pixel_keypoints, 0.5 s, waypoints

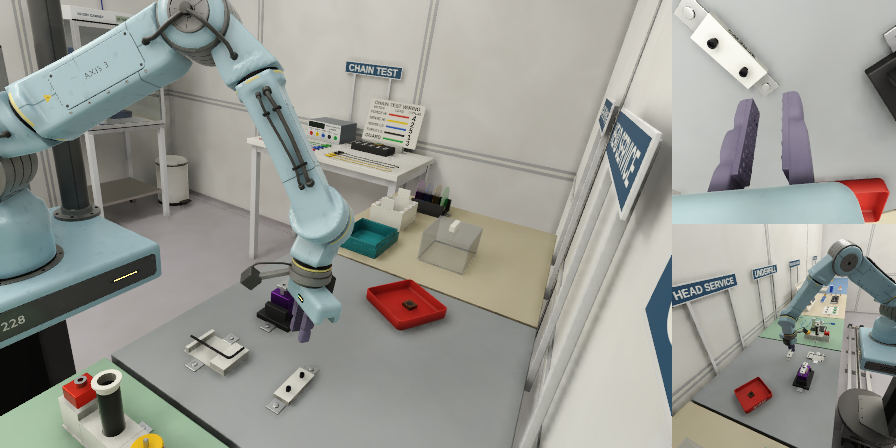R -63 168 658, -22 92 31, -50 -38 78, 20. Camera 498, 10 -91 -39

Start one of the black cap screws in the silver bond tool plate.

R471599461462706472467681482
